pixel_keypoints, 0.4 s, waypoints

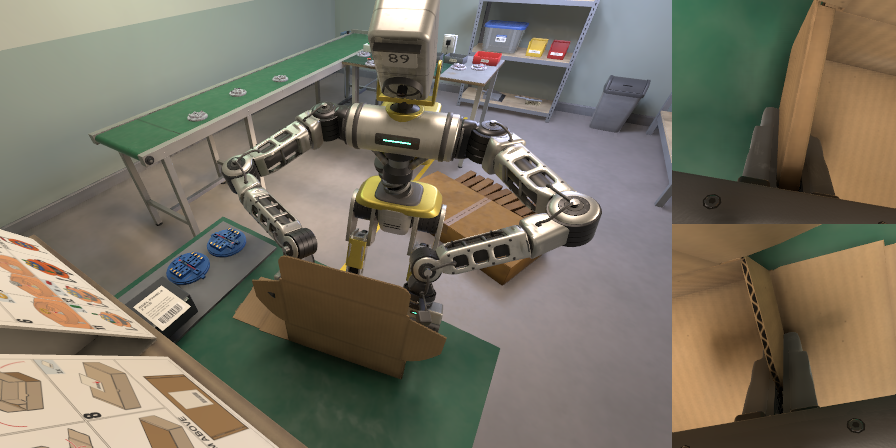R -93 229 818, -7 89 46, -93 -22 29, 2. L 160 283 744, -13 95 29, -93 -21 29, 10. Base. Camera 730, -3 -75 -66

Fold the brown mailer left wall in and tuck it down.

R460568478471632476451622489 L579615506565683504572687508 B500500500
